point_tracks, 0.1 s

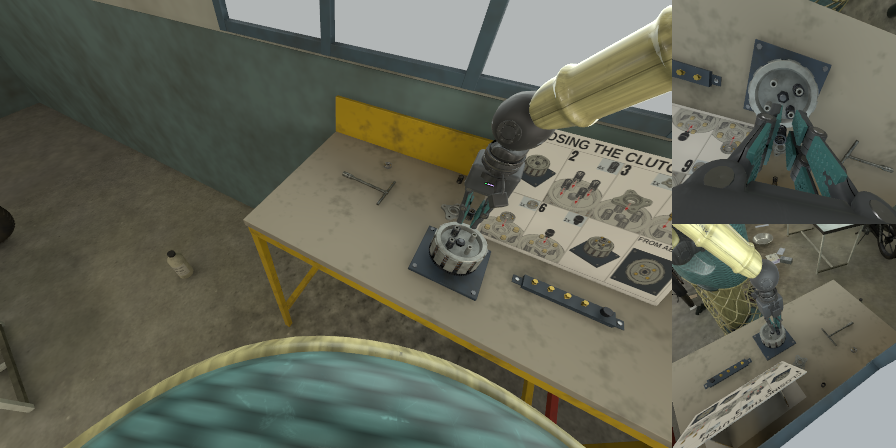R 297 -23 629, 3 58 81, -86 -40 32, 17. Base. Camera 637, 0 -63 -77
0: (493.1, 172.8, 0.531)
1: (479.0, 215.7, 0.623)
2: (462.1, 209.3, 0.635)
base: (0.000, 0.000, 0.000)

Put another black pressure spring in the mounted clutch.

0: (502.2, 185.1, 0.524)
1: (485.0, 226.3, 0.616)
2: (471.6, 221.2, 0.625)
